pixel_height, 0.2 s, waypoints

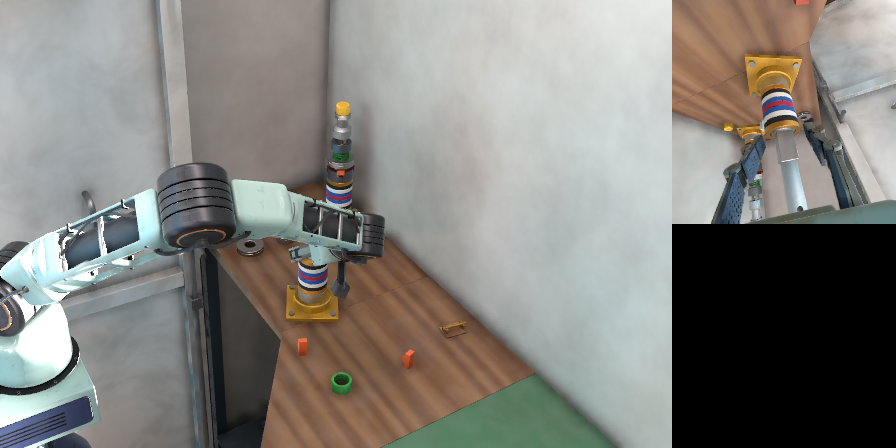R -4 945 1258, -27 65 71, -93 1 -37, 68. Base. Camera 1092, 2 57 82, 100 -4 0

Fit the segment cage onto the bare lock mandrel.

R318252154499500500508 B500500500
